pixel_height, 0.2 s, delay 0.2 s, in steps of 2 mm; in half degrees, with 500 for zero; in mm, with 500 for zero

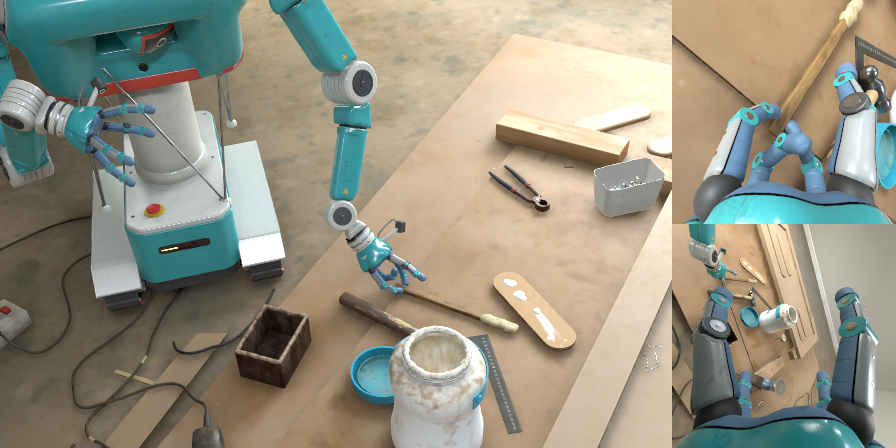R -411 774 1183, 91 39 -12, -2 -25 -97, 126, tips 0 -73 123, 72 0 123, 0 72 123, -72 0 123. L 46 1274 1305, 59 73 -36, 63 -69 -37, 42, tips 0 73 123, 15 0 124, 0 17 79, -11 0 123. Camera 1330, -5 64 77, 100 8 0

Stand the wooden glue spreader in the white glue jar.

R138145278 L400277041500500500499t500500500i486500494m500500500r513500493
